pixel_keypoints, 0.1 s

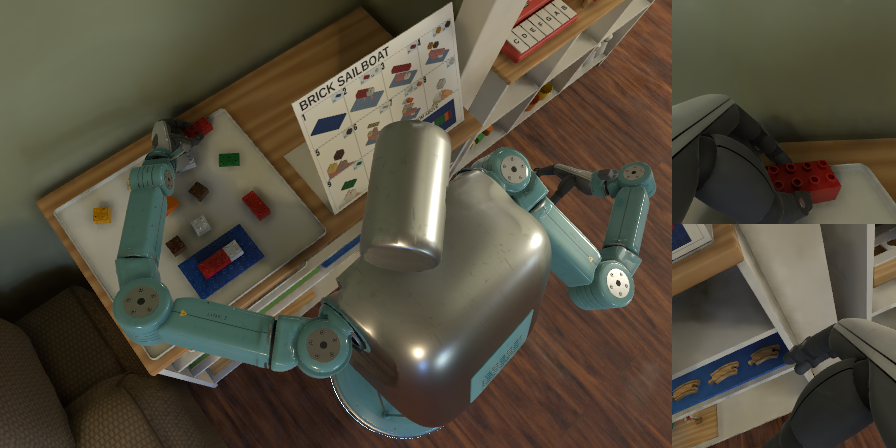R 491 -74 1222, -78 52 34, -17 -71 69, 96, tips 15 -12 123, 21 106 124, 4 106 125. L -335 -217 1154, 50 -27 82, 71 68 -21, 13, tips 15 -29 124, 14 -70 125, 7 -43 68. Base. Camera 1823, 6 -36 -93

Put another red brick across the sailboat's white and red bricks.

Rt500500500 L316368496360364497354355495t501485496i503520494m500500497 B500500500
